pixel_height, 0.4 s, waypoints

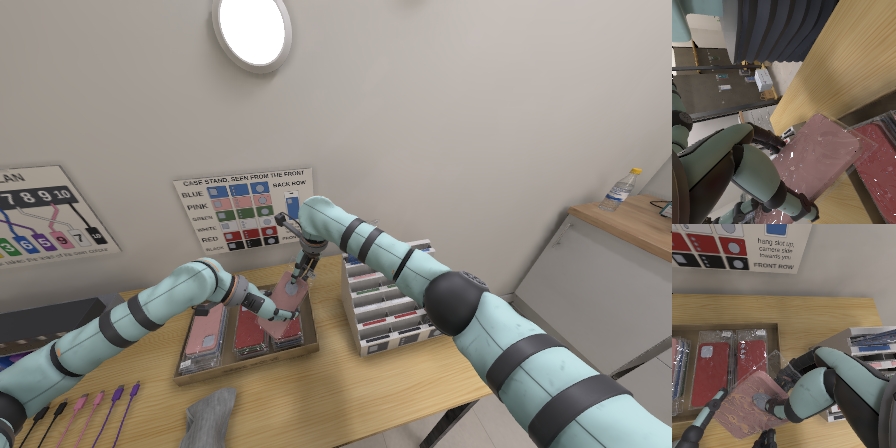R -100 440 388, -48 76 -44, 35 63 70, 14, tips 13 24 105, 20 51 105, 5 51 105. L -138 479 344, 31 69 65, -81 -17 56, 76, tips 13 5 104, 17 -84 106, 3 -84 105. Base. Head 6 32. Camera 675, 0 57 82, 100 0 0

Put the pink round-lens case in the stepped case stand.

R296278236500500500486t500503500i500494500m500496500 L280302196499499500485t500488501i499506502m500503500 B500500499 E500501
